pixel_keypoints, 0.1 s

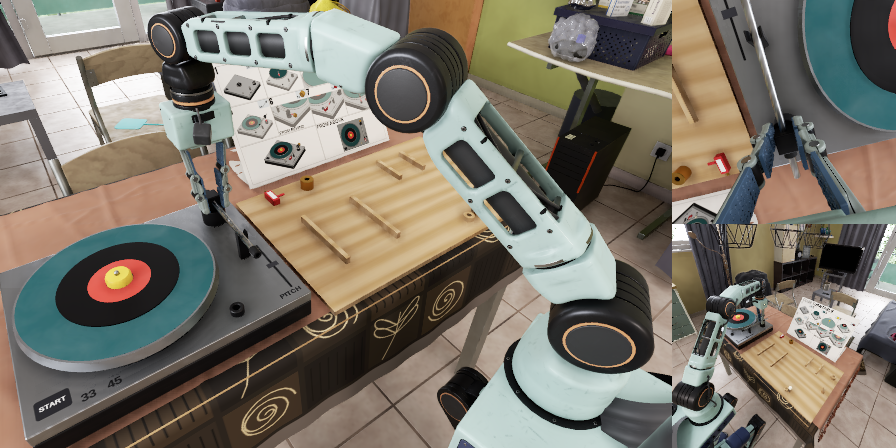R -224 -47 776, -2 78 62, -81 35 -47, 25. Base. Camera 583, 2 -78 -63

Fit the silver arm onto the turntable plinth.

R367372501393452506361469496 B500500500
